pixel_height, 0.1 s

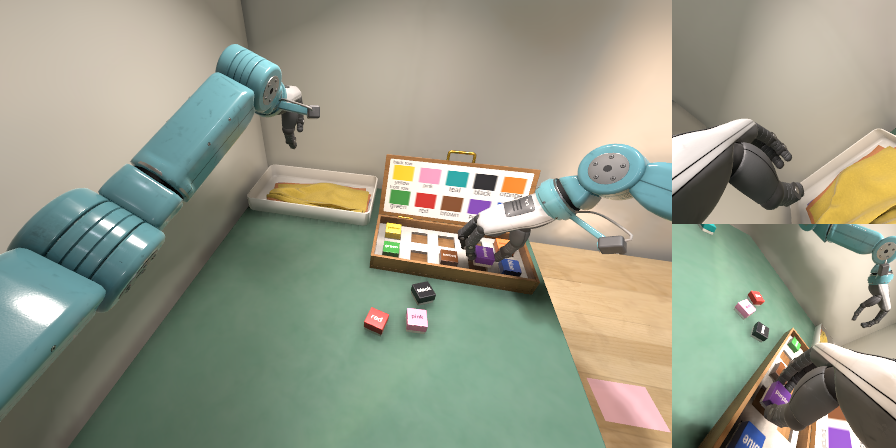R 276 406 396, 4 99 16, -97 0 23, 28, tips 16 25 125, 21 68 126, 4 68 125. L -86 267 607, 4 94 33, -10 33 -94, 33, tips 15 -23 124, 21 -71 125, 4 -71 125. Base. Head 0 40. Camera 460, 0 64 76, 100 0 0

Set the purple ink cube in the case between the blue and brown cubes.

R483254050500500500485t500508499i500494499m500498499 L294133193500500500501t500500500i500500500m500500500 E501500
